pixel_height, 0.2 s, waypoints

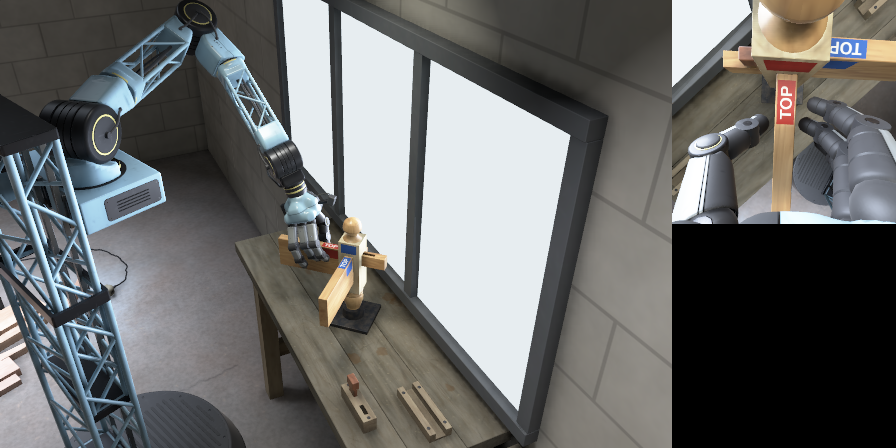R -68 1003 1456, 32 94 -15, -37 -2 -93, 40, tips 0 -33 175, 30 38 178, 0 30 178, -30 58 178. Camera 1221, -1 54 84, 100 2 0

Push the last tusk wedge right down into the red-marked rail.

R318239251500502500500t500500500i500500500m500500500r500500500
